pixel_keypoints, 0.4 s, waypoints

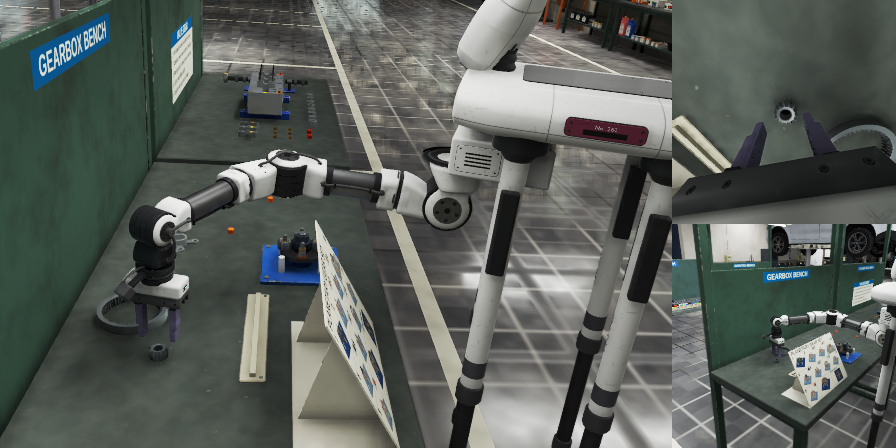R -340 207 1264, -7 91 42, -98 -14 15, 51. Base. Camera 786, 7 -91 -41

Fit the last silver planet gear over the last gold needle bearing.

R320612516340696513307684518 B500500500
